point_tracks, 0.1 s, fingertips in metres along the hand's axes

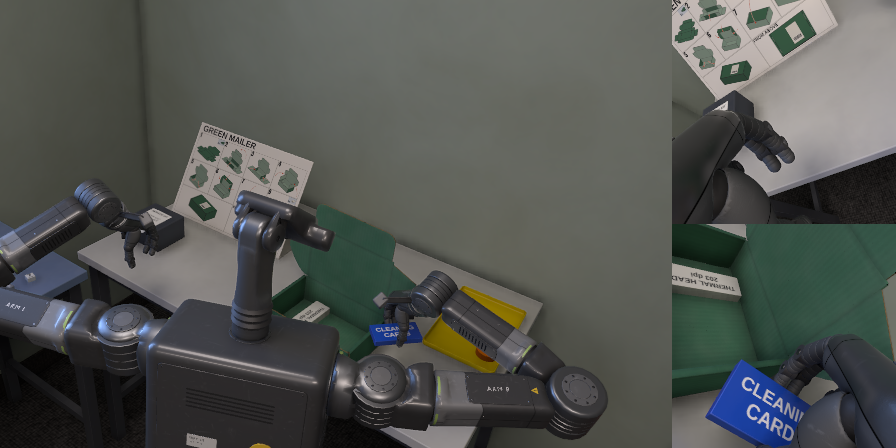R 134 239 1349, -11 83 55, -20 -56 80, 50, tips 15 11 124, 24 76 125, 7 76 125, -10 43 56, -22 42 51. L -458 75 1405, -11 85 51, -34 45 -83, 48, tips 15 -15 124, 24 -78 126, 6 -78 125, -10 -40 66, -22 -39 60. Base. Camera 1016, 10 -85 -52
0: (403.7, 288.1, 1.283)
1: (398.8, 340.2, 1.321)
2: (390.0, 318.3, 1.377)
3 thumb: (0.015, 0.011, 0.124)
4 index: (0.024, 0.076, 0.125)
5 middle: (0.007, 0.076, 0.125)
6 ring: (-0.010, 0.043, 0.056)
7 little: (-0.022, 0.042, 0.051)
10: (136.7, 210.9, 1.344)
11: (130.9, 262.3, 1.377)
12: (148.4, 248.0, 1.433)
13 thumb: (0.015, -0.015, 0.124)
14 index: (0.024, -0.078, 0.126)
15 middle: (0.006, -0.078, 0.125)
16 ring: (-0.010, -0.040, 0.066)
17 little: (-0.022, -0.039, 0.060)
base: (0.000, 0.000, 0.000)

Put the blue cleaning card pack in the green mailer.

0: (388.2, 280.1, 1.303)
1: (380.9, 329.3, 1.347)
2: (378.9, 312.7, 1.392)
3 thumb: (0.016, 0.026, 0.123)
4 index: (0.023, 0.070, 0.125)
5 middle: (0.006, 0.070, 0.124)
6 ring: (-0.010, 0.042, 0.056)
7 little: (-0.021, 0.042, 0.051)
10: (136.6, 211.0, 1.343)
11: (130.8, 262.5, 1.377)
12: (148.4, 248.2, 1.433)
13 thumb: (0.015, -0.016, 0.124)
17 little: (-0.021, -0.039, 0.059)
